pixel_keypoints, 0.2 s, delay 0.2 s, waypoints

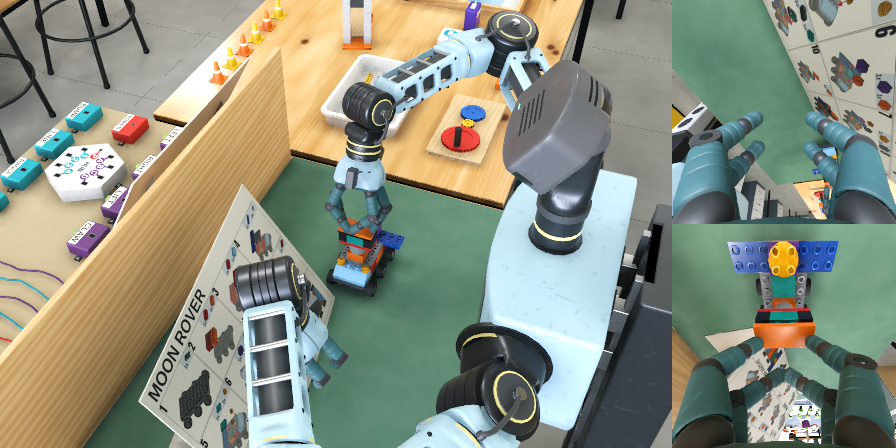R 32 2 1298, -10 88 46, 91 26 -31, 42, tips 18 -29 131, 19 30 132, -19 5 125, -19 -6 125. L -36 195 1051, 20 54 82, -75 -46 48, 43, tips 19 30 131, 19 -29 131, -19 -30 131, -19 30 131. Base. Camera 1973, -3 -71 -71

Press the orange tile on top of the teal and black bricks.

R525410503505497501529508504t501527490i500460481m500487493r500513493 L454647500459684499489717501t500500500i500500500m500501500r500500500 B501500500
